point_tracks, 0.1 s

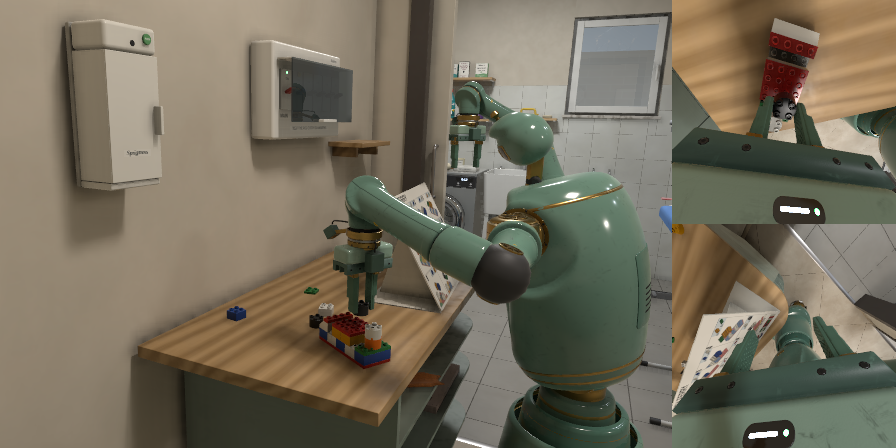R 412 -191 1658, -2 98 20, 89 -7 44, 77. L 50 158 1023, -3 98 20, 82 -9 57, 30. Base. Camera 1276, 2 -98 -20
0: (467.0, 124.7, 1.635)
1: (452.3, 163.3, 1.637)
2: (476.2, 162.7, 1.680)
10: (362.8, 244.1, 0.999)
11: (370.3, 301.2, 1.037)
12: (350.3, 305.8, 1.009)
base: (0.000, 0.000, 0.000)

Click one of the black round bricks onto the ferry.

0: (466.8, 124.8, 1.635)
1: (452.1, 163.4, 1.637)
2: (476.1, 162.8, 1.680)
10: (361.6, 249.7, 0.995)
11: (363.2, 308.3, 1.024)
12: (354.9, 310.1, 1.013)
